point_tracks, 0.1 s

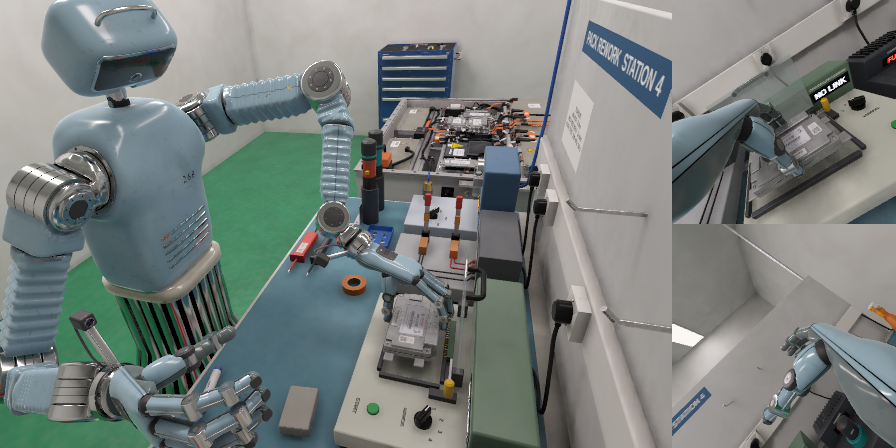R -108 145 433, 84 -42 33, 42 14 -90, 108, tips 16 23 126, 25 155 127, 7 155 127, -11 156 122, -28 156 103. L 146 183 803, 6 94 35, -92 -8 39, 90, tips 22 -48 130, 25 -156 125, 7 -154 127, -11 -153 122, -28 -156 103. Camera 681, -7 -86 -51
0: (119.9, 425.0, 0.394)
1: (223.8, 335.5, 0.490)
2: (247.7, 389.7, 0.376)
3: (0.016, 0.023, 0.126)
4: (0.025, 0.155, 0.127)
5: (0.007, 0.155, 0.127)
6: (-0.011, 0.156, 0.122)
7: (-0.028, 0.156, 0.103)
10: (408.3, 260.3, 0.762)
11: (381.6, 310.5, 0.825)
12: (436.7, 319.7, 0.782)
13: (0.022, -0.048, 0.130)
14: (0.025, -0.156, 0.125)
15: (0.007, -0.154, 0.127)
16: (-0.011, -0.153, 0.122)
17: (-0.028, -0.156, 0.103)

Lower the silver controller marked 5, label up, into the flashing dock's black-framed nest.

0: (119.9, 424.7, 0.394)
1: (223.7, 335.3, 0.490)
2: (247.6, 389.3, 0.376)
10: (408.0, 259.7, 0.762)
11: (385.0, 310.6, 0.822)
12: (432.6, 318.5, 0.785)
13: (0.022, -0.067, 0.129)
14: (0.026, -0.143, 0.129)
15: (0.007, -0.141, 0.129)
16: (-0.011, -0.144, 0.124)
